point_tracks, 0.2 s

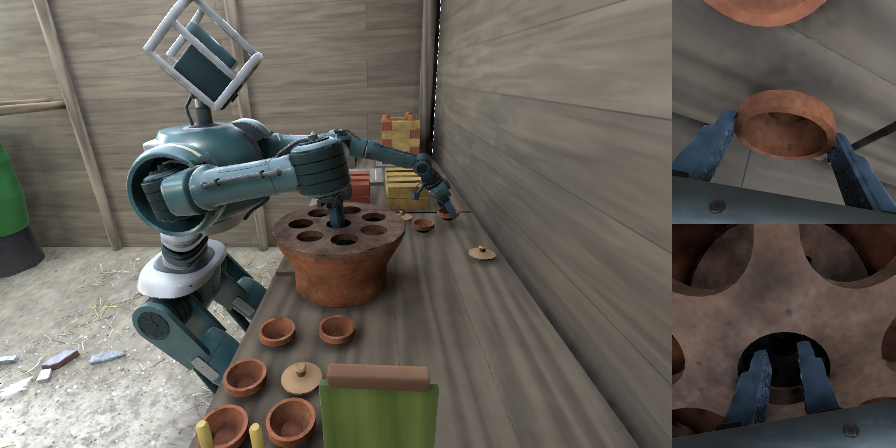R 8 8 926, 15 93 35, 35 -38 86, 24. L 411 -51 1310, 54 74 39, -16 -37 92, 77. Base. Camera 527, -5 -92 -38
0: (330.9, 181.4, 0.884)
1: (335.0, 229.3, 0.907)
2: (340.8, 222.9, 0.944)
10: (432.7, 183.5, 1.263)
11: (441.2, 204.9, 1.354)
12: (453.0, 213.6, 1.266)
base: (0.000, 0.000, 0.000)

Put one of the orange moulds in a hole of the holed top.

0: (330.8, 179.8, 0.883)
1: (334.9, 227.9, 0.905)
2: (340.8, 221.5, 0.943)
10: (429.3, 176.3, 1.232)
11: (438.7, 199.4, 1.319)
12: (449.3, 206.9, 1.238)
